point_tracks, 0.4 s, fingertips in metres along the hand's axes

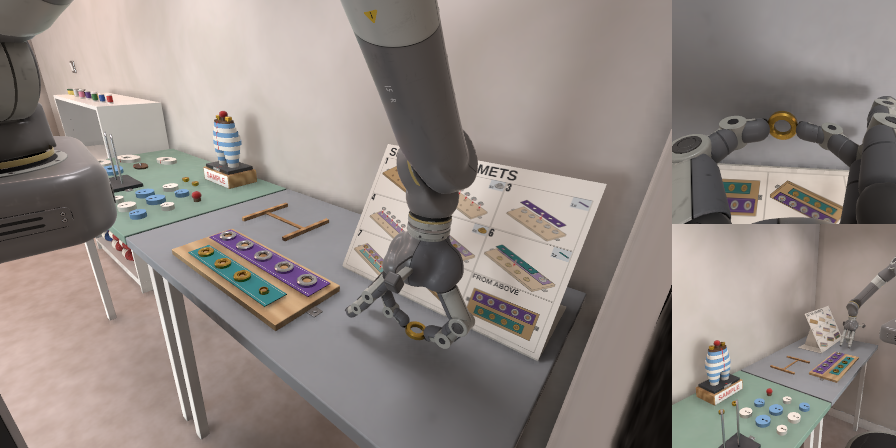R 129 172 581, -1 91 41, -75 -28 60, 28, tips 0 -28 158, 30 108 170, 0 24 159, -30 112 167. Camera 435, 1 -91 -41
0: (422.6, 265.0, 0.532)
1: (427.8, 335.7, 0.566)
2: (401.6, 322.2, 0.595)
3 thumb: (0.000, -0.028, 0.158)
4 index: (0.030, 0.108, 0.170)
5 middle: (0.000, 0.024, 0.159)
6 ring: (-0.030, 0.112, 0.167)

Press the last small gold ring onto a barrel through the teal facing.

0: (370.1, 245.7, 0.558)
1: (375.7, 311.1, 0.601)
2: (357.4, 305.4, 0.614)
3 thumb: (0.000, -0.026, 0.157)
4 index: (0.030, 0.114, 0.165)
5 middle: (0.000, 0.021, 0.158)
6 ring: (-0.030, 0.108, 0.170)
